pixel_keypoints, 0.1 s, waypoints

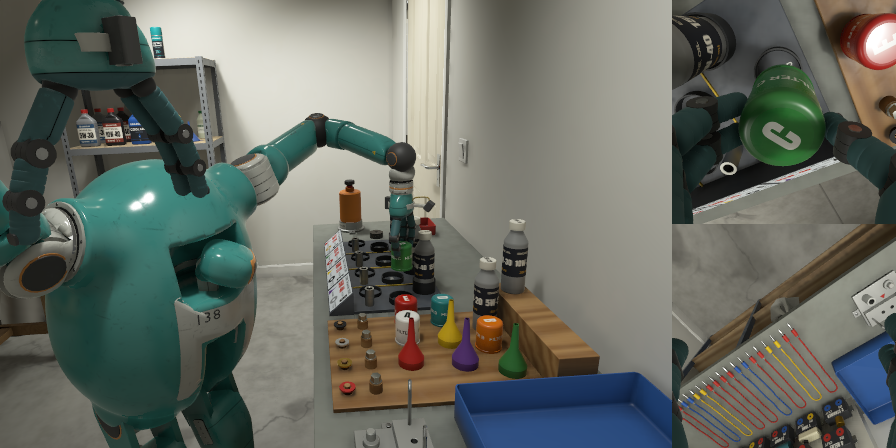R -176 -21 368, 4 96 29, 50 -27 82, 126, tips 0 -75 146, 12 74 147, -12 74 147. L 169 61 1163, 5 95 31, -46 29 -84, 47, tips 0 32 145, 12 -31 147, -12 -32 147. Base. Camera 572, -4 -96 -29

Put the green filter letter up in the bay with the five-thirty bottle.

R256226503191496502354434501 L559465526556535531562525520t500487497i500511498m500510498 B500499500
